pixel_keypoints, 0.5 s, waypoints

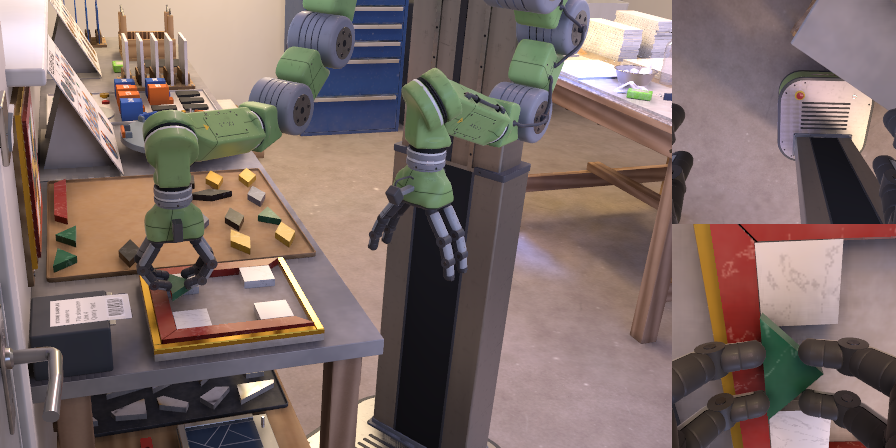R -264 102 1321, -4 91 41, 95 -9 29, 18, tips 18 -18 130, 18 16 131, -18 17 131, -18 -18 130. L 130 47 1276, -5 92 40, -76 -29 59, 126, tips 18 74 147, 18 -74 147, -18 -74 147, -18 74 147. Base. Camera 682, 5 -92 -40

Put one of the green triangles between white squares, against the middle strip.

R339500492335601493349599490t500507497i500488494m500488493r500513493 L586438500544522500617565500 B500500500
